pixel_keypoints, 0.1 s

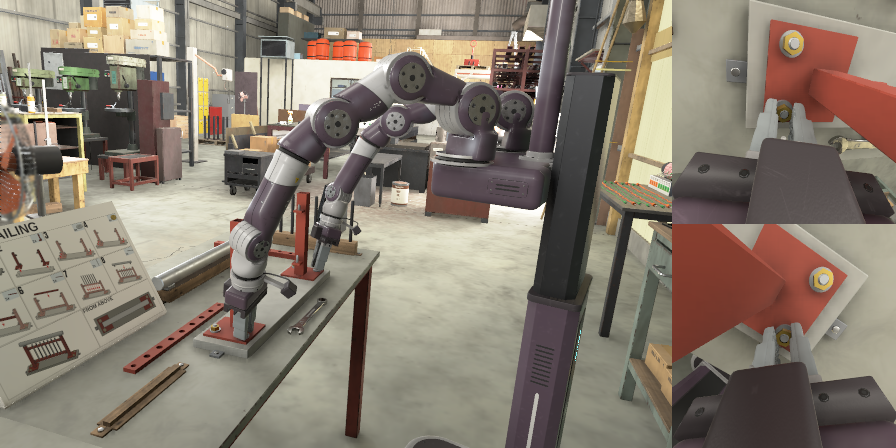R -55 123 1490, -28 96 8, -42 -20 89, 17. L -197 225 1051, -15 86 48, 35 -41 84, 18. Base. Camera 527, 5 -97 -24

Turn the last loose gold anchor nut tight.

R492503500480560502482558498 L411588500414651494401659506 B500500500
